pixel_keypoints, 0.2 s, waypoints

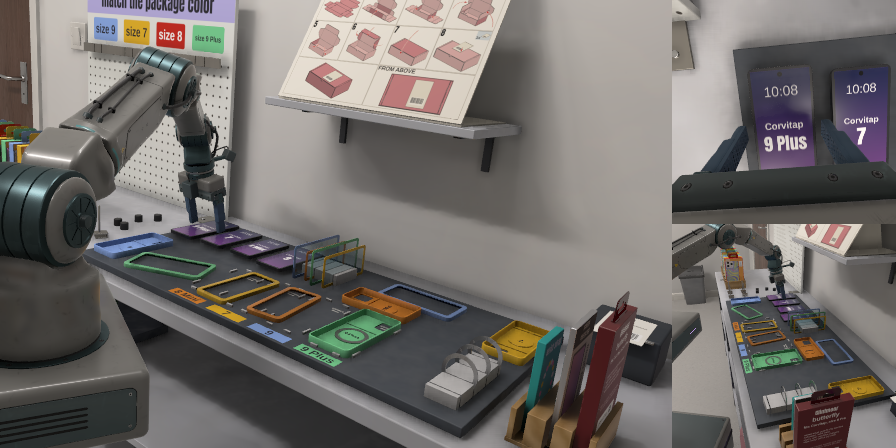R -307 -4 1496, 3 91 42, 79 24 -57, 85. Base. Camera 1223, 9 -96 -26

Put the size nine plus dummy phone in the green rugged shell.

R365427500356490500386506500 B500500500
